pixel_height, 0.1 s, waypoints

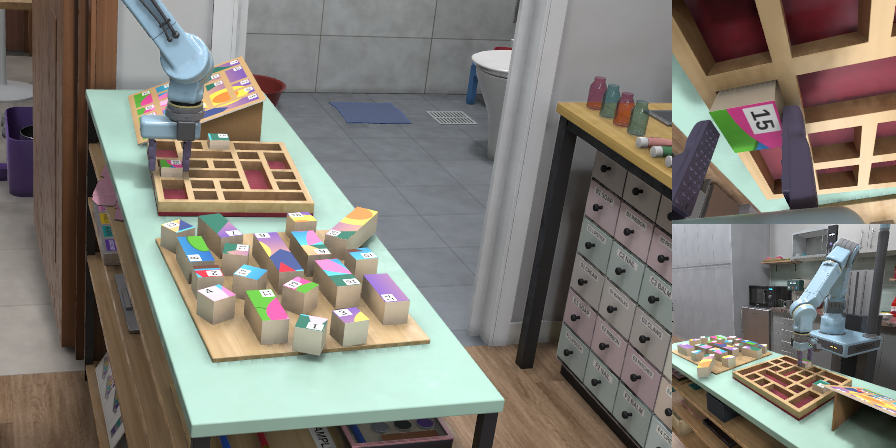R -211 714 1927, 0 100 0, 98 0 21, 48. Base. Camera 763, 4 39 92, 100 -10 0

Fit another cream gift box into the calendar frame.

R181150076500502500500 B500500500
